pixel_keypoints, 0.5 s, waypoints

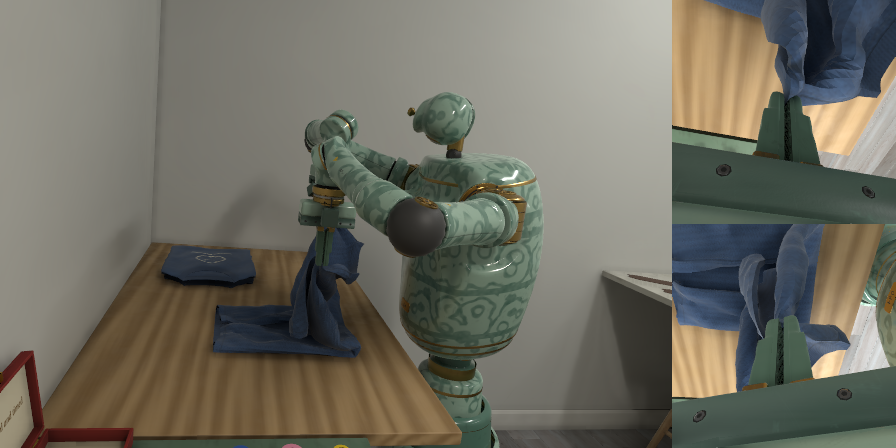R -15 -23 1272, -10 98 19, 88 0 47, 3. L -29 73 1075, -11 98 19, 98 7 20, 3. Base. Camera 1319, 11 -98 -19

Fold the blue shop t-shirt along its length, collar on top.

R495416501488488503494488500 L491461504490546504482546505
